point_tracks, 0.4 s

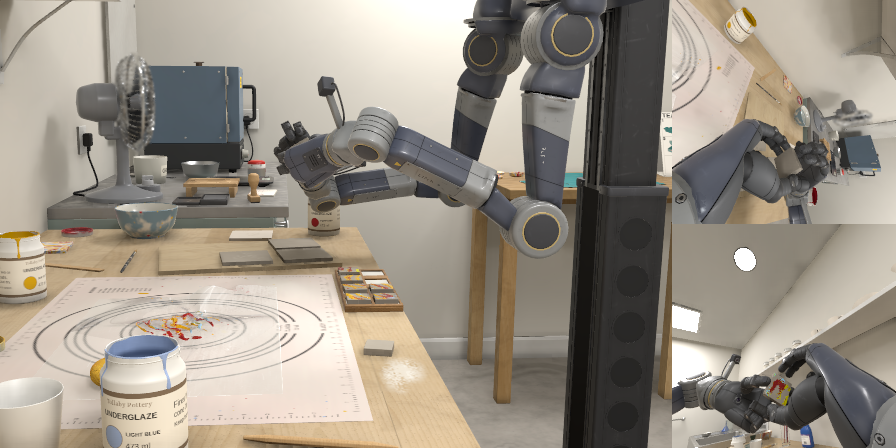R -60 -137 1412, 4 17 -98, -47 -86 -17, 49, tips 15 15 124, 24 79 125, 7 79 125, -10 40 66, -21 39 60. L -59 -134 1394, -5 -17 98, 88 -47 -4, 33, tips 15 -23 124, 24 -72 125, 7 -72 125, -11 -42 56, -22 -42 51. Base. Camera 1206, 0 -99 -17
0: (302.7, 144.8, 1.530)
1: (311.7, 165.6, 1.418)
2: (293.9, 133.0, 1.406)
3: (0.015, 0.015, 0.124)
4: (0.024, 0.079, 0.125)
5: (0.007, 0.079, 0.125)
6: (-0.010, 0.040, 0.066)
7: (-0.021, 0.039, 0.060)
10: (303.5, 155.5, 1.276)
11: (315.9, 143.2, 1.393)
12: (290.3, 157.1, 1.395)
13: (0.015, -0.023, 0.124)
14: (0.024, -0.072, 0.125)
15: (0.007, -0.072, 0.125)
16: (-0.011, -0.042, 0.056)
17: (-0.022, -0.042, 0.051)
base: (0.000, 0.000, 0.000)

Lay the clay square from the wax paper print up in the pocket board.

0: (302.6, 144.6, 1.528)
1: (309.2, 161.2, 1.414)
2: (296.1, 137.1, 1.405)
3: (0.015, 0.022, 0.124)
4: (0.024, 0.071, 0.125)
5: (0.007, 0.072, 0.125)
7: (-0.021, 0.039, 0.059)
10: (303.5, 155.7, 1.276)
11: (312.4, 145.2, 1.393)
12: (293.8, 155.3, 1.395)
13: (0.016, -0.037, 0.121)
14: (0.023, -0.065, 0.124)
15: (0.006, -0.066, 0.123)
16: (-0.011, -0.043, 0.056)
17: (-0.022, -0.042, 0.050)
